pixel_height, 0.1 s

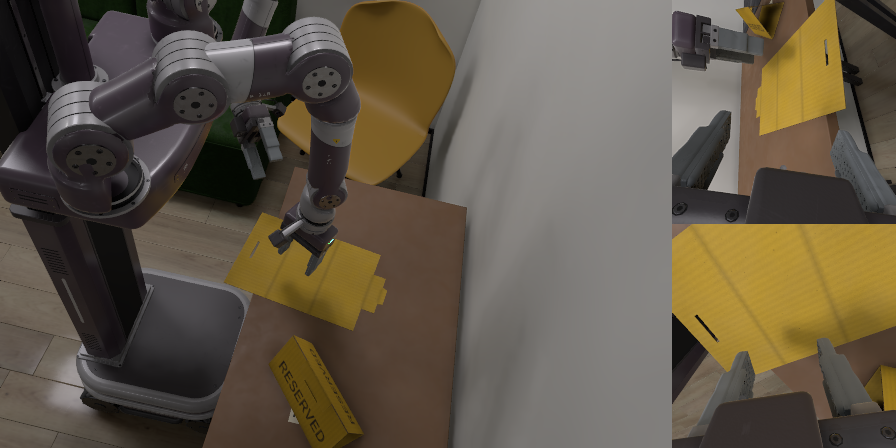R 51 996 651, -14 99 -2, 80 10 -59, 60. L -28 979 875, 38 39 -84, -33 90 27, 94. Base. Camera 1083, 10 80 59, 99 -13 0

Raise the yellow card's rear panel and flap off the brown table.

R300258056502483492500 L264169093488503487500 B500500500
